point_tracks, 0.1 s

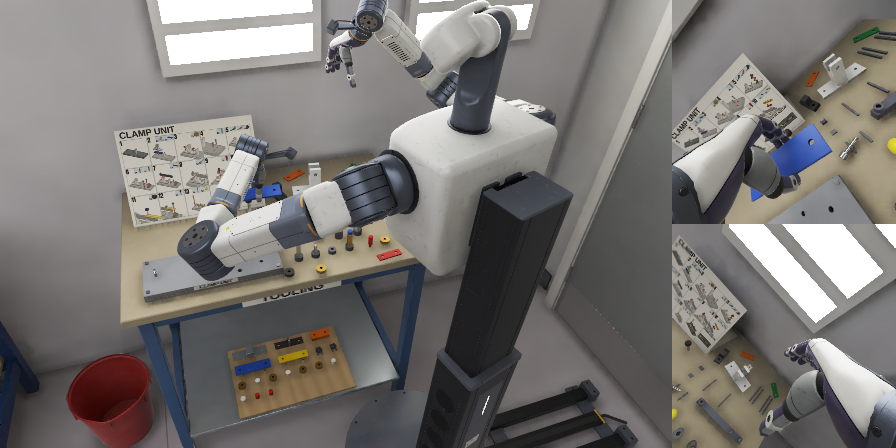R 14 -412 1378, -2 77 63, -54 -54 64, 96, tips 15 -12 123, 21 106 124, 4 106 125, -13 107 122, -28 104 102. L -225 -94 1426, -4 78 63, 22 62 -75, 47, tips 15 -16 124, 24 -78 126, 7 -78 125, -10 -43 56, -22 -42 51. Base. Camera 1015, 2 -77 -63
0: (341.0, 30.7, 1.302)
1: (351.8, 82.1, 1.341)
2: (328.9, 67.7, 1.415)
3: (0.015, -0.012, 0.123)
4: (0.021, 0.106, 0.124)
5: (0.004, 0.106, 0.125)
6: (-0.013, 0.107, 0.122)
7: (-0.028, 0.104, 0.102)
10: (254.1, 154.1, 1.351)
11: (257.9, 196.9, 1.401)
12: (255.5, 183.6, 1.452)
13: (0.015, -0.016, 0.124)
14: (0.024, -0.078, 0.126)
15: (0.007, -0.078, 0.125)
16: (-0.010, -0.043, 0.056)
17: (-0.022, -0.042, 0.051)
base: (0.000, 0.000, 0.000)

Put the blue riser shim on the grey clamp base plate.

0: (341.0, 30.6, 1.302)
1: (351.8, 82.0, 1.341)
2: (328.8, 67.6, 1.415)
10: (236.4, 160.1, 1.322)
11: (240.9, 202.1, 1.378)
12: (239.1, 191.3, 1.417)
13: (0.017, -0.031, 0.122)
14: (0.023, -0.070, 0.125)
15: (0.006, -0.069, 0.123)
16: (-0.010, -0.042, 0.056)
17: (-0.021, -0.041, 0.051)
